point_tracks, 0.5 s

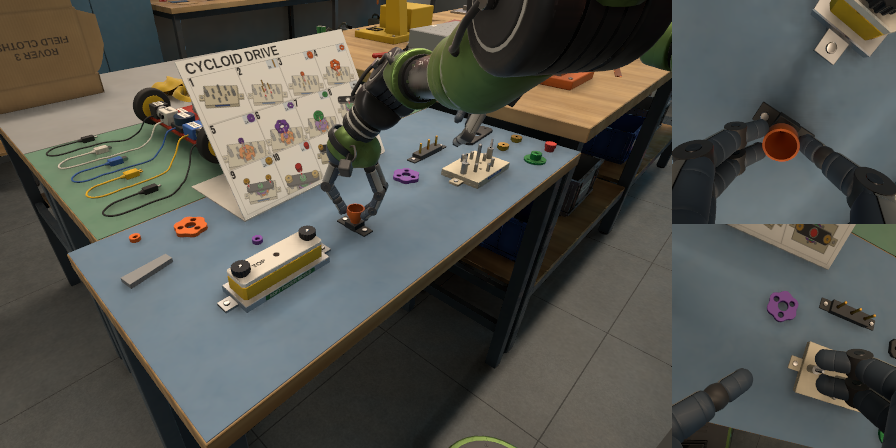R 235 -172 813, -29 52 80, 36 -71 60, 49, tips 0 -34 131, 12 33 132, -12 33 132. L 33 -30 763, 4 83 56, -96 -13 26, 26, tips 0 21 146, 12 -22 147, -12 -22 147. Base. Camera 449, 0 -83 -56
0: (495.0, 83.7, 0.717)
1: (454.3, 143.9, 0.792)
2: (461.0, 122.6, 0.834)
3: (0.000, -0.034, 0.131)
4: (0.012, 0.033, 0.132)
5: (-0.012, 0.033, 0.132)
10: (352.5, 143.9, 0.696)
11: (341.0, 204.8, 0.769)
12: (365.9, 207.9, 0.757)
13: (0.000, 0.021, 0.146)
14: (0.012, -0.022, 0.147)
15: (-0.012, -0.022, 0.147)
base: (0.000, 0.000, 0.000)

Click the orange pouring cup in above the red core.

0: (495.0, 83.7, 0.717)
1: (454.3, 143.9, 0.793)
2: (461.0, 122.6, 0.834)
3: (0.000, -0.033, 0.130)
10: (352.6, 144.1, 0.696)
11: (346.1, 205.6, 0.766)
12: (360.9, 207.4, 0.759)
13: (0.000, -0.005, 0.133)
14: (0.012, -0.001, 0.139)
15: (-0.012, -0.001, 0.138)
